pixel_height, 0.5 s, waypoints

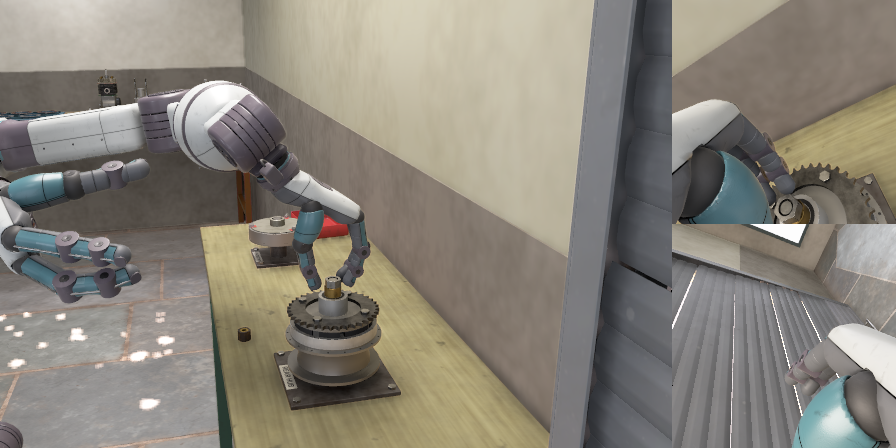R -211 182 631, 99 -11 7, 11 41 -91, 119, tips 21 -14 152, 30 130 154, 6 130 155. L -10 372 938, 0 100 0, -92 0 -40, 32, tips 21 -32 153, 30 -84 154, 6 -84 154. Base. Camera 541, 0 30 96, 100 1 0

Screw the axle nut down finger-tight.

R124213358t500500500i500500500m500500500 L330275169500500500489t500493500i500505500m500506500 B500500500
